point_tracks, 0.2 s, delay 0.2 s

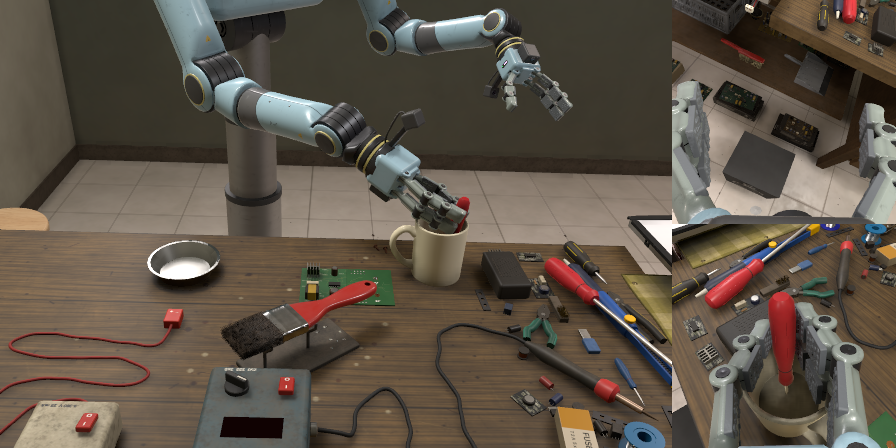R 180 -9 939, 76 60 -25, -54 38 -75, 16. L 399 -220 1245, 20 86 -47, -91 -1 -41, 104. Camera 567, 3 -86 -50
0: (393.3, 169.6, 0.968)
1: (461.7, 212.1, 0.952)
2: (452.0, 221.2, 0.925)
10: (517.4, 65.5, 1.302)
11: (513.1, 108.2, 1.220)
12: (562.3, 113.4, 1.271)

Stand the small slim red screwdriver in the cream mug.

0: (393.0, 169.3, 0.968)
1: (463.1, 210.2, 0.957)
2: (449.8, 222.6, 0.920)
10: (517.4, 65.5, 1.302)
11: (513.0, 108.1, 1.220)
12: (562.3, 113.3, 1.271)
